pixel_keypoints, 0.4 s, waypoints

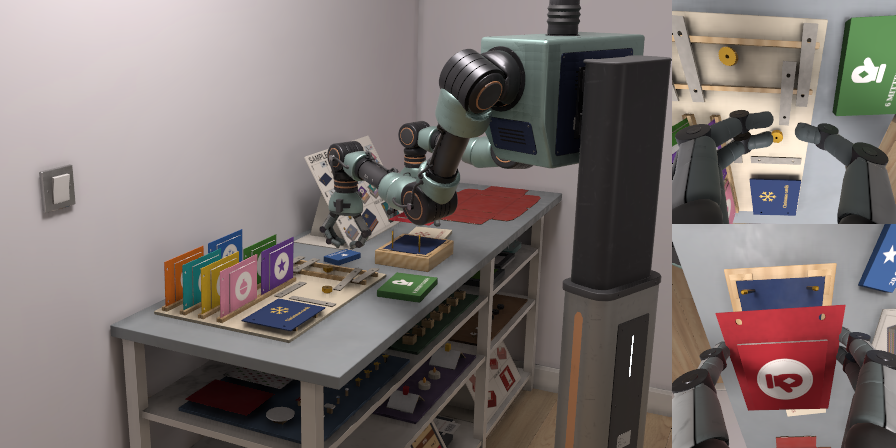R 216 -16 2412, 1 96 27, -89 -12 45, 115, tips 0 -68 146, 12 63 147, -12 64 147. L 25 59 2190, 0 96 27, 88 12 -46, 21, tips 0 20 130, 12 -18 130, -12 -18 130. Base. Camera 741, 0 -96 -26

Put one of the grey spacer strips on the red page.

R577427499596494501556487498t500513503i500490502m500490502 L509484503515553504503551502t500500500i500500500m500500500 B500500500
